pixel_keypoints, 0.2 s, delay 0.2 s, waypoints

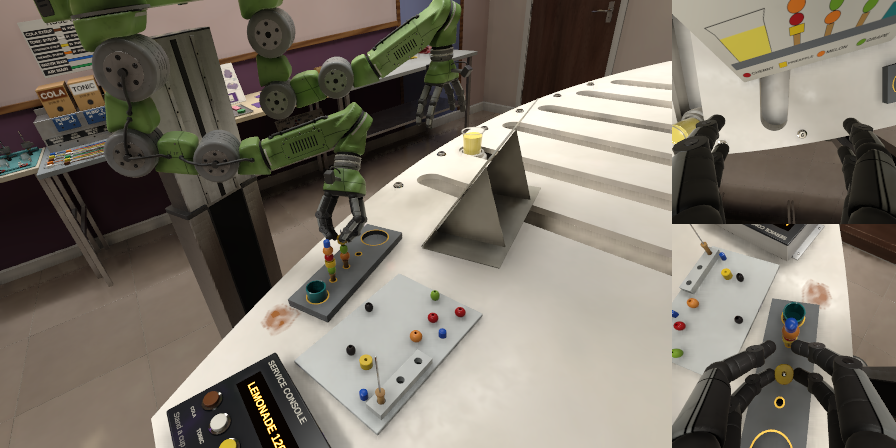R 7 25 866, -11 99 3, -90 -12 42, 16, tips 19 -16 147, 18 16 146, -18 17 147, -18 -18 147. L 304 -317 1103, 14 84 52, -78 42 -47, 126, tips 18 74 147, 18 -74 147, -18 -74 147, -18 74 147. Base. Camera 595, -14 -84 -52

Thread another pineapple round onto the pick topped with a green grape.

R508442505511522503494519506t500500500i500500500m500490497r500510497 L604270500587346499619325500 B500500500
